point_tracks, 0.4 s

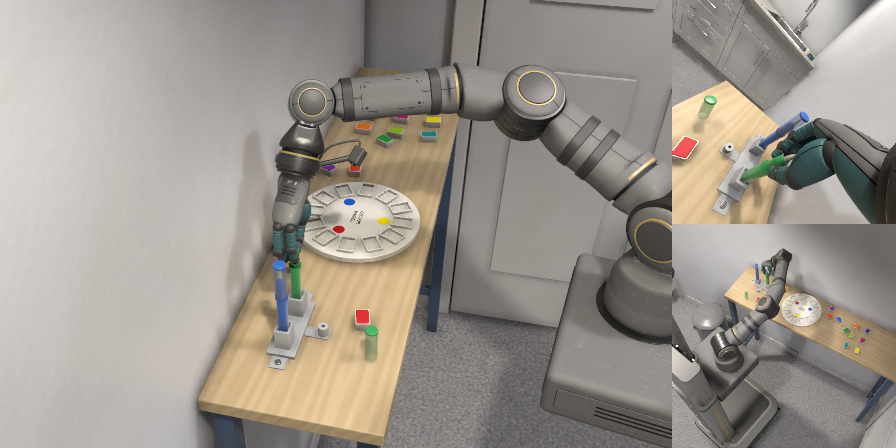R -62 41 1104, 1 79 62, -38 57 -72, 7, tips 12 29 104, 20 49 105, 5 49 105. Base. Camera 837, -1 -79 -61
0: (288.6, 184.0, 1.030)
1: (296.8, 245.4, 1.114)
2: (288.9, 256.6, 1.094)
3: (0.012, 0.029, 0.104)
4: (0.020, 0.049, 0.105)
5: (0.005, 0.049, 0.105)
base: (0.000, 0.000, 0.000)

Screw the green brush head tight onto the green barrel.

0: (289.5, 185.9, 1.029)
1: (300.9, 251.5, 1.105)
2: (287.4, 253.5, 1.102)
3: (0.014, 0.039, 0.101)
4: (0.019, 0.044, 0.104)
5: (0.005, 0.045, 0.103)
